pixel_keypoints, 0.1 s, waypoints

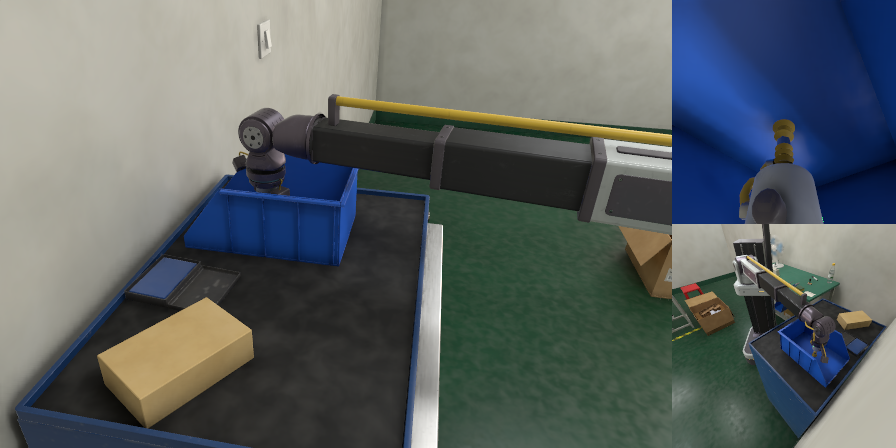R -124 9 995, 1 87 49, 59 -40 70, 0. Camera 510, 2 -87 -50

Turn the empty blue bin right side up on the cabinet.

R430421500424517487445498515
